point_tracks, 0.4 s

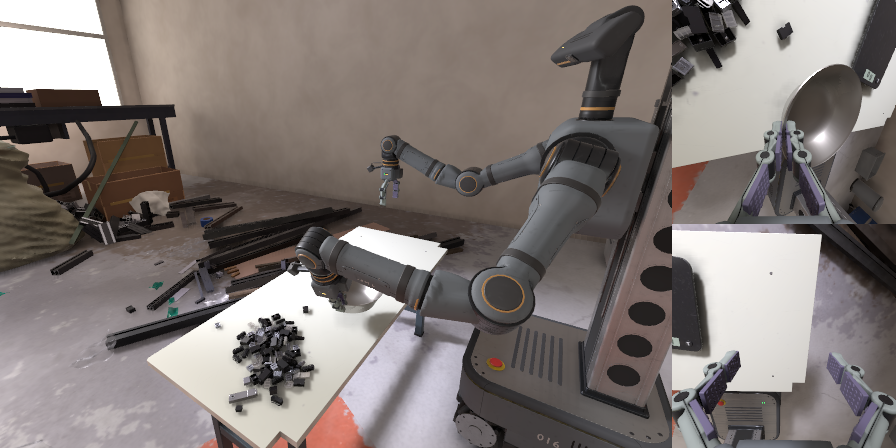R 219 -92 1315, 3 93 35, 56 -31 77, 106. L 11 196 790, 22 66 72, 33 -75 58, 3. Camera 553, -2 -94 -35
0: (389.4, 171.3, 1.272)
1: (381.6, 204.5, 1.266)
2: (394.8, 196.6, 1.363)
10: (328.2, 276.8, 0.703)
11: (341.1, 298.8, 0.796)
12: (338.1, 307.1, 0.783)

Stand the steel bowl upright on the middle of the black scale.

0: (389.5, 171.4, 1.272)
1: (381.6, 204.5, 1.266)
2: (394.8, 196.7, 1.364)
10: (328.6, 257.4, 0.791)
11: (338.8, 279.4, 0.885)
12: (336.7, 285.8, 0.873)
